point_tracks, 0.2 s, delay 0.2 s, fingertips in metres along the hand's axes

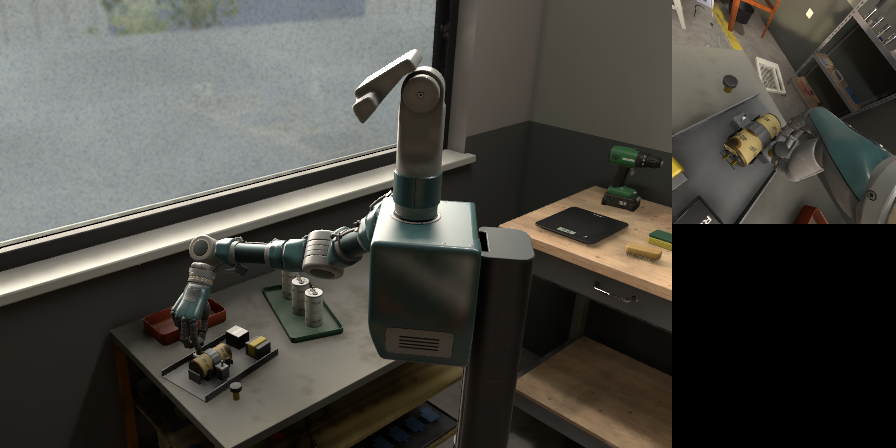R -340 287 1615, -1 92 40, -31 38 -87, 19, tips 17 29 124, 23 64 126, 6 63 125, -10 42 56, -22 42 51. Base. Camera 1800, 1 -92 -39
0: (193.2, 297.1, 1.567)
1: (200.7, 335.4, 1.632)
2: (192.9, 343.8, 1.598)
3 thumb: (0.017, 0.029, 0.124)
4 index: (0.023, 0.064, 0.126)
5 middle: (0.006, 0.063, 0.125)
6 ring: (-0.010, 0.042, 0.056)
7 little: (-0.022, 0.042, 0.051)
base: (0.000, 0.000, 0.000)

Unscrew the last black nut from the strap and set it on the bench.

0: (193.2, 296.5, 1.567)
1: (199.7, 336.3, 1.626)
2: (194.3, 341.7, 1.604)
3 thumb: (0.016, 0.033, 0.123)
4 index: (0.024, 0.062, 0.125)
5 middle: (0.006, 0.061, 0.124)
6 ring: (-0.011, 0.042, 0.056)
base: (0.000, 0.000, 0.001)
